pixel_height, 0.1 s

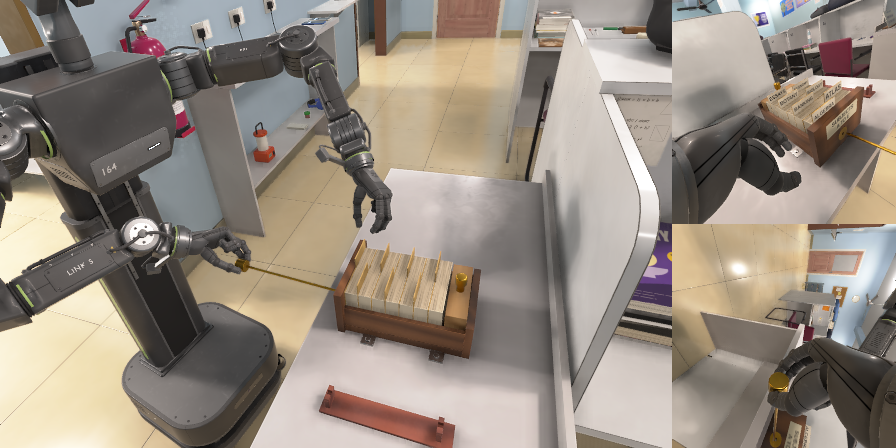R -248 556 636, 73 62 -28, 35 0 94, 19, tips 14 23 104, 20 54 105, 5 55 105, -8 36 47, -18 35 43. L 22 508 676, -21 90 -37, -77 9 64, 28, tips 12 -19 104, 20 -59 105, 5 -59 106, -8 -34 55, -17 -32 50. Base. Camera 598, -5 59 80, 100 8 0

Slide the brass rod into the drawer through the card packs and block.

R243263042500500500485t501520493i498489496m500490496r500500500l500500500 L366224090500500500501t500501500i500500500m500500500r500500500l499500499 B500500500
